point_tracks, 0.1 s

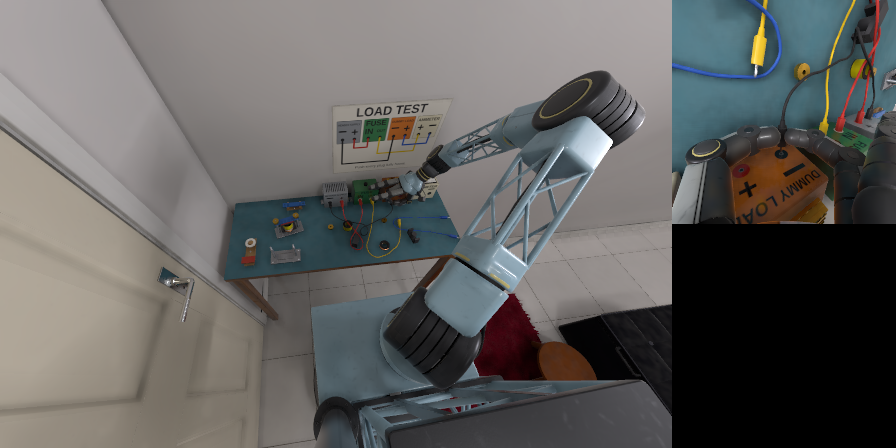R 253 -99 1068, -55 54 64, -83 -22 -52, 4, tips 0 -17 158, 30 123 158, 0 11 160, -30 126 156. Camera 1665, 0 -56 -83
0: (409.5, 184.7, 0.991)
1: (391.8, 202.2, 1.074)
2: (388.1, 200.8, 1.061)
3: (0.000, -0.017, 0.158)
4: (0.030, 0.123, 0.158)
5: (0.000, 0.011, 0.160)
6: (-0.030, 0.126, 0.156)

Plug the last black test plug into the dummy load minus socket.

0: (409.2, 184.5, 0.992)
1: (391.2, 201.9, 1.074)
2: (388.2, 200.7, 1.064)
3: (0.000, -0.002, 0.148)
4: (0.030, 0.126, 0.157)
5: (0.000, -0.012, 0.145)
6: (-0.030, 0.126, 0.155)
